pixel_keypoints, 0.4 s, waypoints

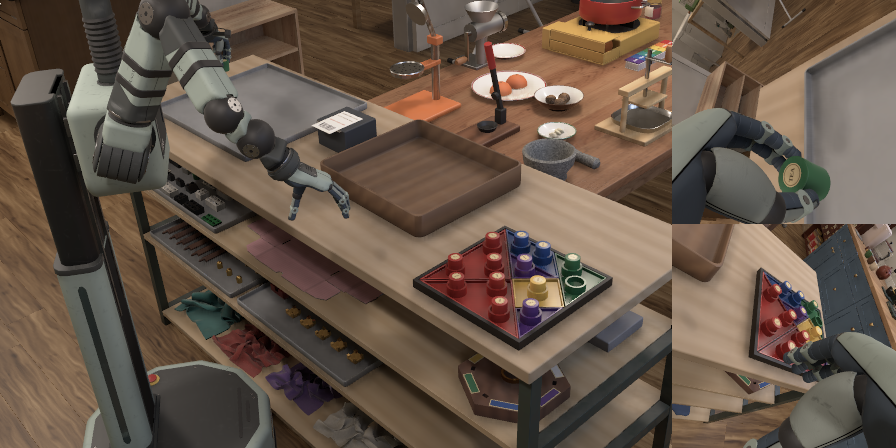R -34 -22 1615, 8 84 53, 99 -14 6, 81, tips 13 -10 103, 18 89 104, 3 90 105, -11 90 102. L -348 -504 2628, 8 85 52, -25 53 -81, 23, tips 13 -21 104, 20 -57 106, 6 -57 105, -8 -34 51. Base. Camera 1039, -9 -84 -53

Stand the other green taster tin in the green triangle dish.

R475399500455486500507477500t500500500r500500500 L396202469400262472405257468t501486496i499507499m500507497r500499498 B500500500
